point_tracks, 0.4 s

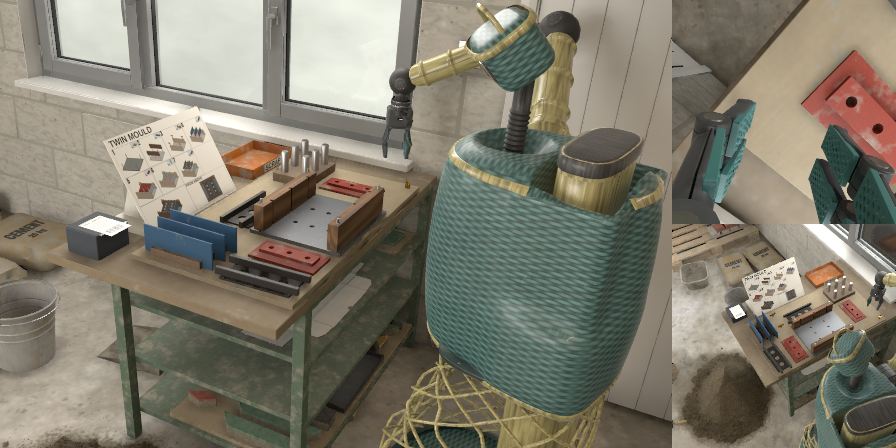R 196 -239 2252, -6 90 43, -100 -6 -2, 56. Base. Camera 1654, 5 -90 -43
0: (398.4, 114.8, 2.201)
1: (406.2, 150.9, 2.253)
2: (383.2, 149.6, 2.251)
base: (0.000, 0.000, 0.000)

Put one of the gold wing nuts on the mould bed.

0: (412.4, 127.4, 2.257)
1: (420.1, 161.9, 2.312)
2: (397.9, 161.4, 2.306)
